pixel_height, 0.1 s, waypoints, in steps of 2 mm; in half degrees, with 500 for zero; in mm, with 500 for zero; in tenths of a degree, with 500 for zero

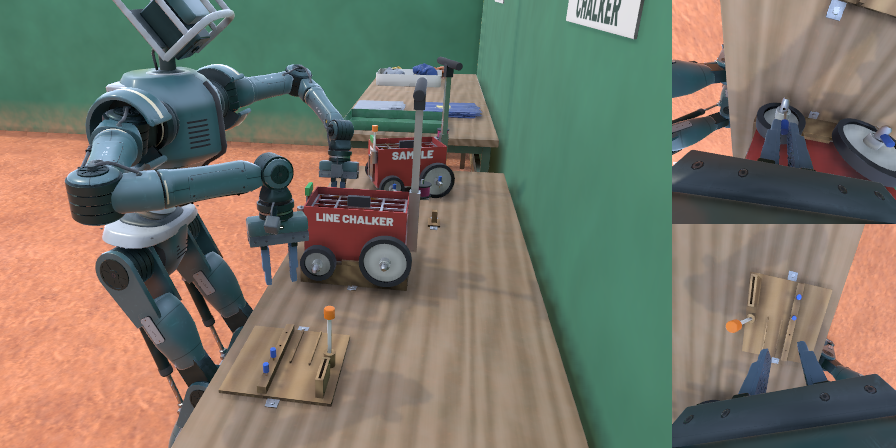R -106 517 982, 4 100 -7, -97 2 -25, 38. L 7 582 1565, -4 97 -24, 98 -1 -18, 11. Base. Camera 1459, 0 38 92, 100 0 0

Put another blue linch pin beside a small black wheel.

R280275471500501500500 L336204436500500500489 B500500500
